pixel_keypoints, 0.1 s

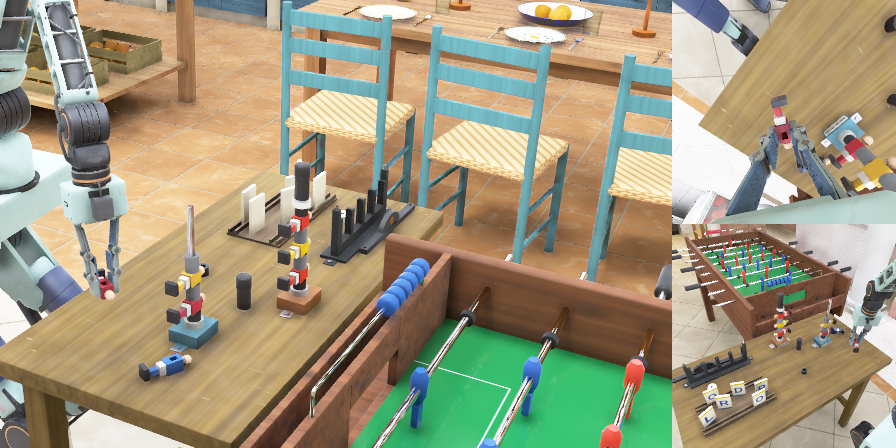R -401 101 1656, 3 94 33, 85 -20 49, 20. Base. Camera 931, 4 -90 -44

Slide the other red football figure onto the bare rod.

R264473493268574497278569492 B500500500
